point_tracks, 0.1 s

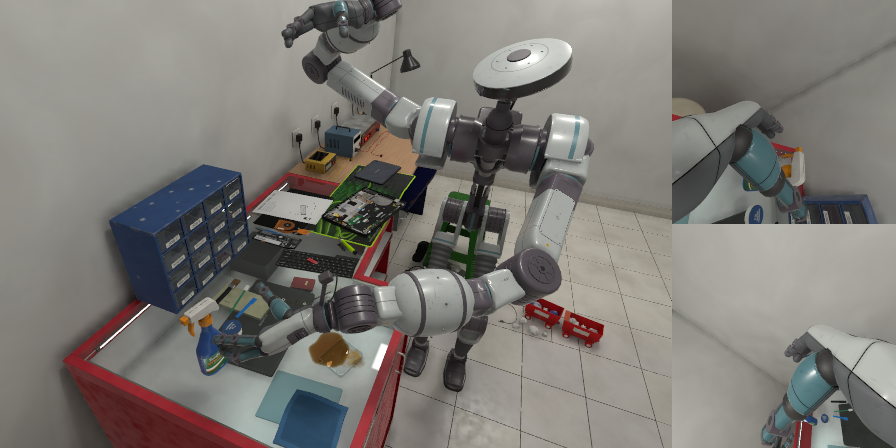R -48 -451 917, -27 76 -59, -95 -9 31, 119, tips 21 -14 152, 30 130 154, 6 130 155. L -204 198 847, -81 -21 54, 50 -72 48, 119, tips 21 14 152, 30 -130 154, 6 -130 154. Camera 893, 2 -83 -56
0: (328.7, 10.5, 0.988)
1: (342.5, 31.0, 0.896)
2: (288.0, 34.4, 0.939)
3: (0.021, -0.014, 0.152)
4: (0.030, 0.130, 0.154)
5: (0.006, 0.130, 0.155)
10: (282.1, 333.7, 0.782)
11: (260.5, 288.2, 0.880)
12: (221.1, 341.1, 0.814)
13: (0.021, 0.014, 0.152)
14: (0.030, -0.130, 0.154)
15: (0.006, -0.130, 0.154)

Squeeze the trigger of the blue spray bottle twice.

0: (328.8, 10.7, 0.988)
1: (342.7, 31.1, 0.896)
2: (288.1, 34.6, 0.939)
10: (268.9, 339.5, 0.816)
11: (247.8, 297.9, 0.916)
12: (209.3, 348.7, 0.840)
13: (0.021, 0.013, 0.152)
